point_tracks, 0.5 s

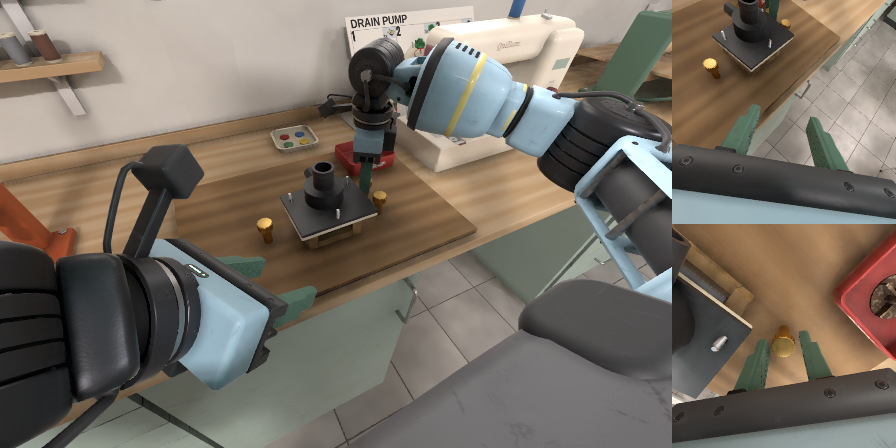R 61 -90 588, -1 71 70, 17 -69 70, 36. L -58 58 289, 39 5 92, 84 39 -38, 56. Base. Head -29 45. Camera 1307, 0 -71 -70
0: (370.4, 122.2, 0.503)
1: (363.4, 187.1, 0.568)
2: (366.2, 171.0, 0.607)
10: (164.8, 307.3, 0.179)
11: (307.4, 299.9, 0.275)
12: (249.0, 264.5, 0.304)
base: (0.000, 0.000, 0.000)
head: (-0.498, 0.779)

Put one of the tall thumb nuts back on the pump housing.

0: (371.6, 109.6, 0.488)
1: (365.0, 174.9, 0.559)
2: (366.4, 164.4, 0.585)
10: (164.9, 307.4, 0.179)
11: (307.4, 300.0, 0.275)
12: (249.0, 264.6, 0.304)
